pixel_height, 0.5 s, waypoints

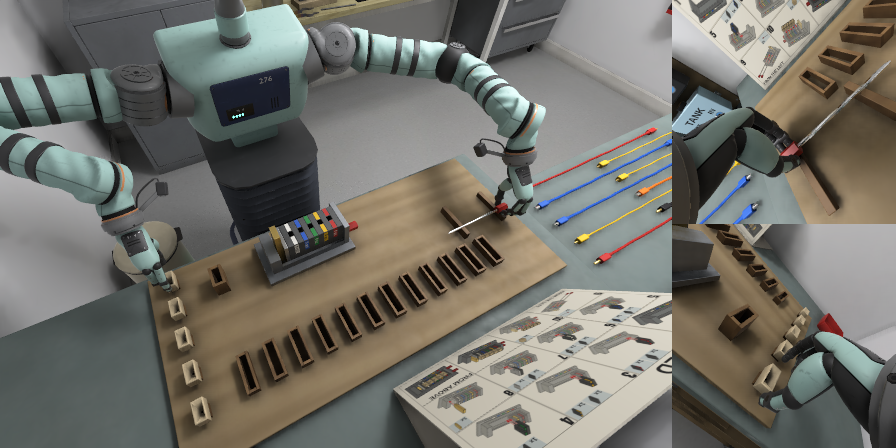R -341 581 304, 0 100 0, 45 0 -89, 35, tips 13 7 104, 13 72 105, 5 37 62. L 388 604 489, -9 99 10, -45 -13 89, 11, tips 12 -26 104, 17 -49 105, 3 -50 105. Camera 646, 0 81 59, 100 1 0

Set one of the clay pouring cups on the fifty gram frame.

R164273065500499500501t500501500i500500500m500500500 L494198064500500500489t502485495i500510496m500504499
